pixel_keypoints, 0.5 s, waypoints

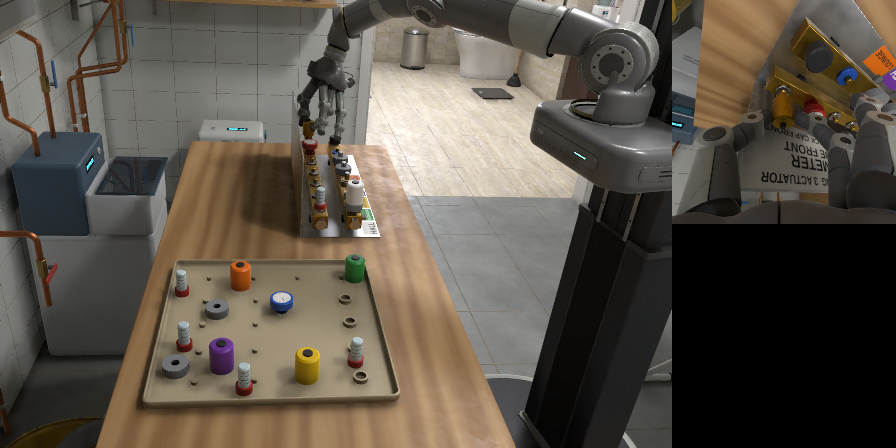R -71 -280 1701, -36 91 19, 60 38 -70, 26, tips 0 -27 175, 30 95 177, 0 22 178, -30 96 176. Base. Camera 677, 6 -88 -47

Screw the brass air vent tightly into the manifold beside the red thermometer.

R490288499471348499476352504t500513496i500500500m500480492r500500500 B500500500
